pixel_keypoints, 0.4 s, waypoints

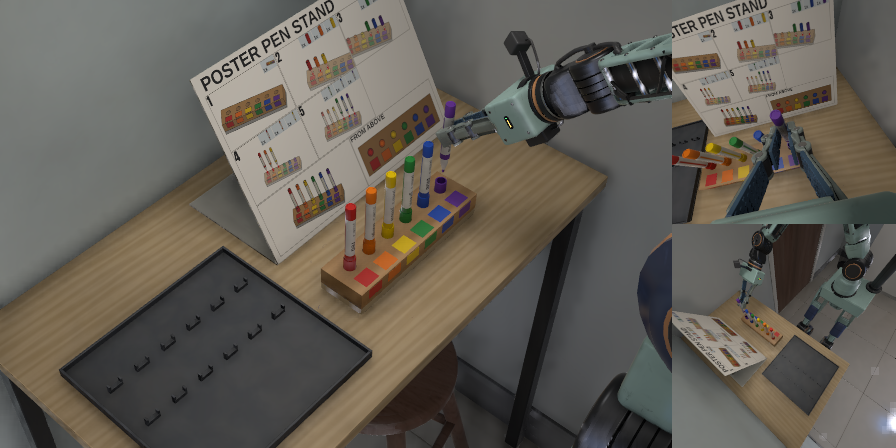R 171 -132 1385, -53 15 83, 67 -53 52, 14. Camera 1067, 0 -70 -72

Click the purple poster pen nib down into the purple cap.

R674335502613370505622360500
